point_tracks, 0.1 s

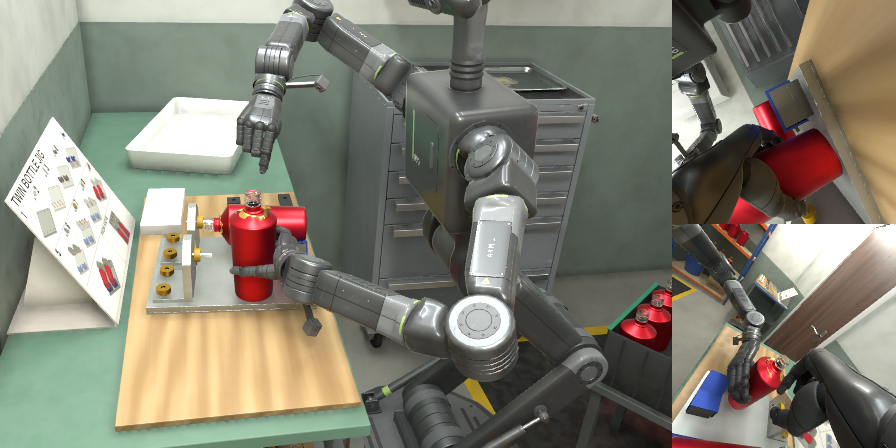R -140 -111 1299, -13 97 21, -6 20 -98, 12, tips 13 22 124, 16 53 125, 6 44 71, -10 41 63, -21 40 56. L -160 69 1290, -86 1 52, -48 36 -80, 70, tips 15 0 125, 21 -85 126, 4 -84 126, -13 -84 122, -28 -99 105. Base. Camera 762, 5 -89 -46
0: (269.1, 102.7, 1.274)
1: (263.5, 164.5, 1.314)
2: (260.8, 166.4, 1.283)
3: (0.013, 0.022, 0.124)
4: (0.016, 0.053, 0.125)
5: (0.006, 0.044, 0.071)
6: (-0.010, 0.041, 0.063)
7: (-0.021, 0.040, 0.056)
10: (303.4, 260.3, 1.228)
11: (237.3, 268.8, 1.254)
12: (264.5, 250.1, 1.326)
13: (0.015, 0.000, 0.125)
14: (0.021, -0.085, 0.126)
15: (0.004, -0.084, 0.126)
16: (-0.013, -0.084, 0.122)
17: (-0.028, -0.099, 0.105)
base: (0.000, 0.000, 0.000)

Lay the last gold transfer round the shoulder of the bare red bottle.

0: (268.8, 101.3, 1.277)
1: (263.8, 163.0, 1.318)
2: (259.9, 164.7, 1.288)
4: (0.016, 0.054, 0.125)
6: (-0.010, 0.041, 0.062)
10: (303.4, 260.2, 1.227)
11: (239.6, 267.2, 1.259)
12: (262.4, 251.6, 1.320)
13: (0.013, -0.040, 0.122)
14: (0.021, -0.063, 0.123)
15: (0.005, -0.072, 0.124)
16: (-0.012, -0.077, 0.121)
17: (-0.027, -0.084, 0.110)
